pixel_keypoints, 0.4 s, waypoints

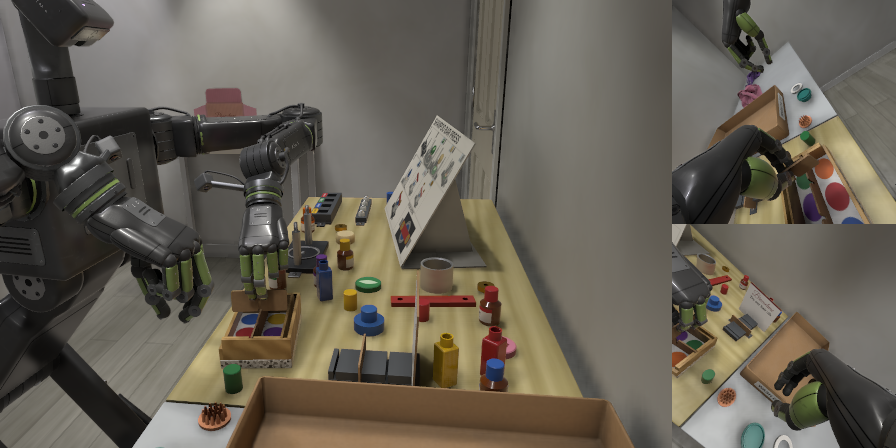R -187 96 599, 3 94 33, 100 -2 -3, 12, tips 15 33 125, 23 60 125, 6 60 126, -10 40 66, -21 39 60. L -126 108 838, 5 97 24, -5 -24 97, 0, tips 15 -41 124, 23 -54 125, 6 -54 125, -10 -43 56, -22 -42 51. Base. Camera 1306, -3 -94 -33

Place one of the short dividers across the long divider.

R325475499t500499500i500501500m500500500r500500499l500500499 L412501509419603509417610509t502484494i498507497m500507496r500501500l501500500 B500500500
